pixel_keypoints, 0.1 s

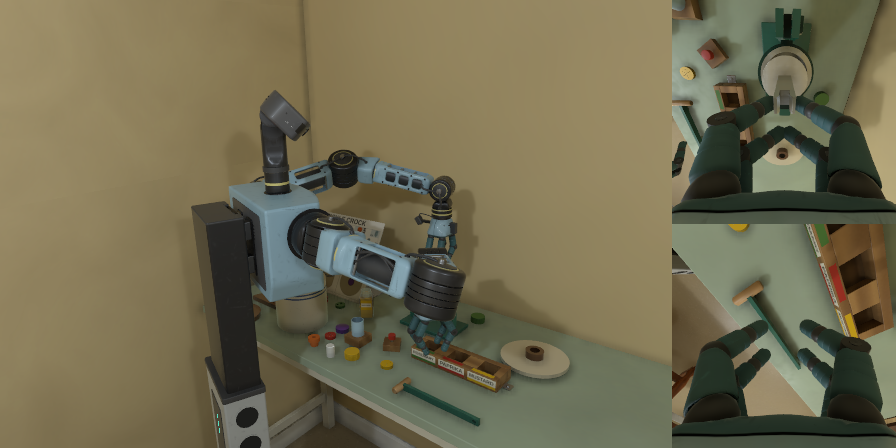R 238 299 1215, 5 95 30, 96 -13 25, 32, tips 18 -24 131, 19 24 131, -19 24 131, -19 -24 131. L 319 108 1485, 4 96 29, 68 -24 69, 15, tips 19 16 130, 19 -15 131, -19 -5 127, -19 6 127. Base. Camera 778, -5 -96 -29

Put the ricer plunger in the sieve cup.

R593642475585716467601703484t500500500i500500500m500500500r500500500 L604498501604553498601556505t500483493i500526487m500516491r500485492 B500500500
